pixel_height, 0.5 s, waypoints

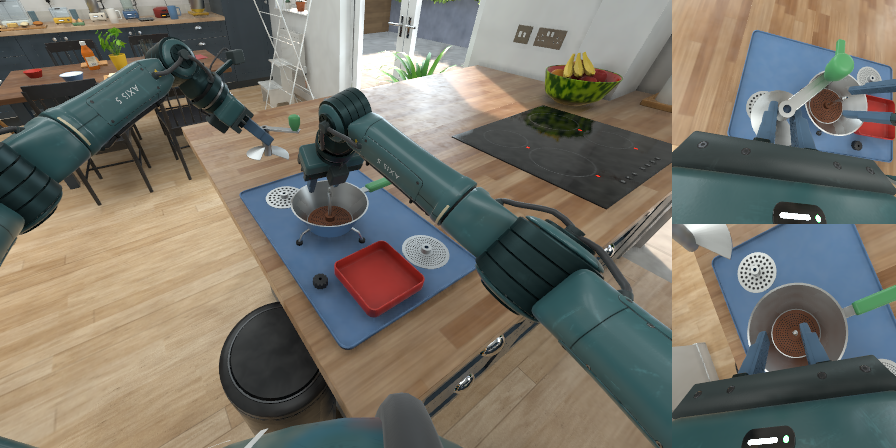R -26 340 517, -19 86 47, 93 0 38, 44. L -157 278 607, 55 77 34, 53 0 -85, 18. Base. Head 11 41. Camera 486, 0 66 75, 100 0 0

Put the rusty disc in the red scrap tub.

R329199097500500500491 L263135208500500500489 B500500500
